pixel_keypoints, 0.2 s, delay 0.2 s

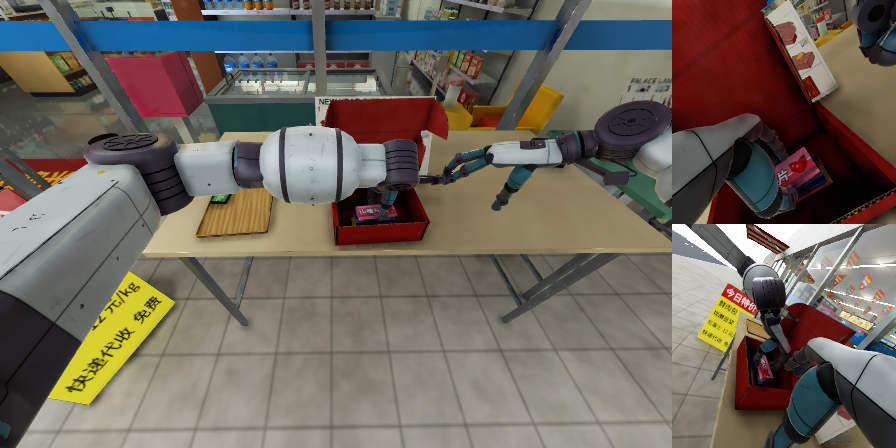R 346 -84 567, -28 55 79, -87 -50 4, 119, tips 21 -14 152, 30 129 154, 5 130 155. L 130 -49 685, -1 68 74, 8 73 -68, 44, tips 21 -27 153, 30 -91 155, 6 -90 154. Base. Head 0 48. Camera 1345, 0 -67 -74

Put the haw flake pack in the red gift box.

R677393499t500501500i500500501m500499500 L547435524542490530539474514t500494499i500505499m500501500 B500500500
